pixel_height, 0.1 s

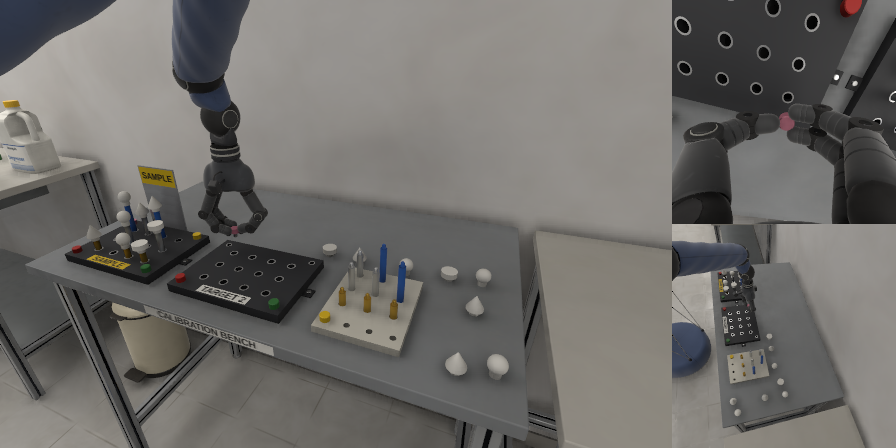R -243 391 746, -3 100 1, -98 -3 17, 9, tips 0 -17 158, 15 14 160, -15 15 160. Base. Camera 462, -1 45 89, 100 2 0

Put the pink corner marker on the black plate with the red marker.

R228231058501500501491t500503499i500497499m500497499 B500500500
